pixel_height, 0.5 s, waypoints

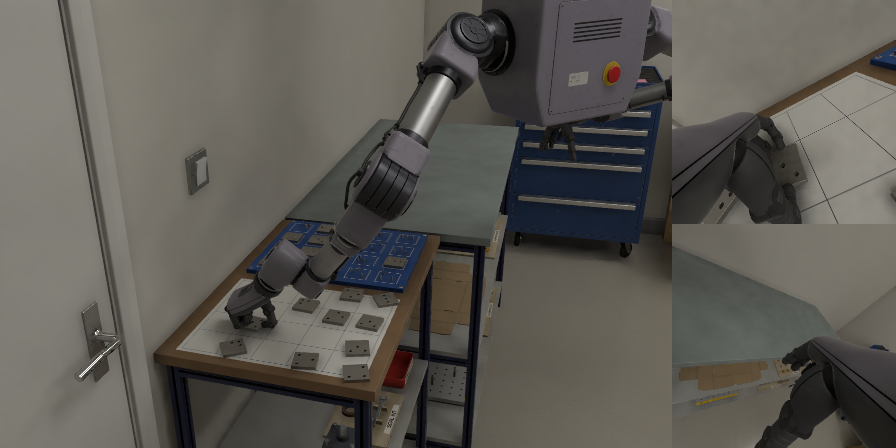R 634 613 1914, 0 100 0, -47 0 88, 96, tips 15 -12 123, 26 105 124, 5 106 125, -16 106 122, -40 102 103. L -203 811 1309, 6 99 15, 97 -3 -23, 27, tips 14 -17 108, 24 -76 109, 5 -44 69, -11 -40 61, -27 -38 56. Base. Camera 809, -1 40 92, 100 2 0

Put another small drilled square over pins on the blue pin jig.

R557151196 L269302035500518501485t503486497i499513496m500500495r500499496l500499497 B500500500
